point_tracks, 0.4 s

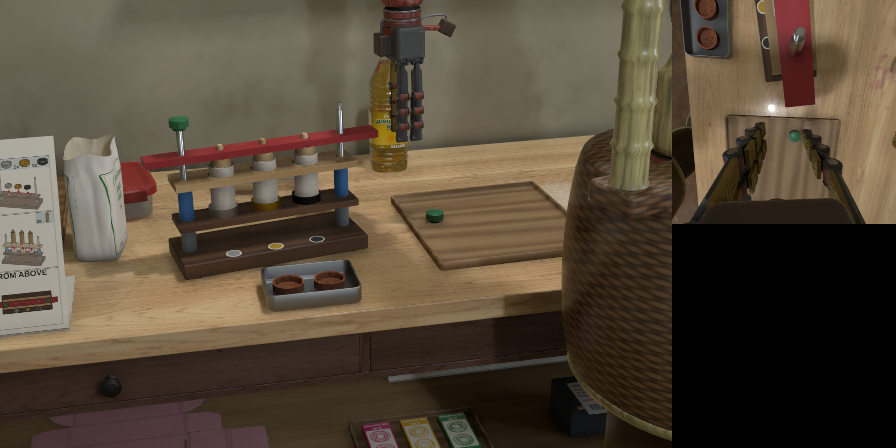R 117 -173 1786, 3 93 37, -29 -35 89, 51. Camera 742, -3 -92 -39
0: (401.3, 56.2, 1.741)
1: (408.7, 129.3, 1.754)
2: (394.8, 118.7, 1.817)

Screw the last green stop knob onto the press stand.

0: (422.2, 92.7, 1.793)
1: (441.1, 159.3, 1.826)
2: (403.5, 155.7, 1.851)
